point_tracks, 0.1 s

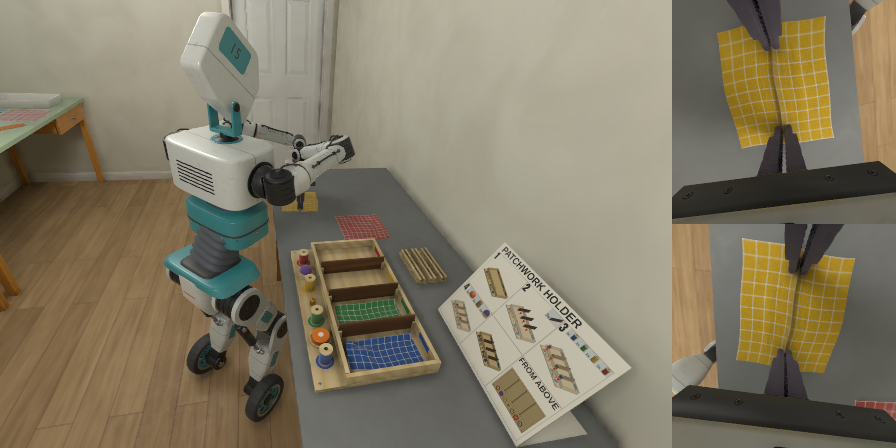R -168 -82 1609, -8 84 53, 99 -1 16, 2. L -188 -163 1733, -6 84 54, -99 2 -15, 6. Base. Camera 803, 7 -84 -53
0: (299.8, 182.4, 1.545)
1: (296.9, 205.5, 1.607)
2: (301.6, 205.5, 1.611)
10: (298.1, 168.9, 1.669)
11: (295.3, 190.9, 1.731)
12: (300.5, 190.9, 1.735)
base: (0.000, 0.000, 0.000)

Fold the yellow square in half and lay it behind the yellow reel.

0: (300.0, 182.8, 1.546)
1: (297.2, 205.9, 1.608)
2: (301.9, 205.9, 1.612)
10: (298.0, 169.2, 1.671)
11: (295.7, 191.2, 1.733)
12: (299.9, 191.2, 1.736)
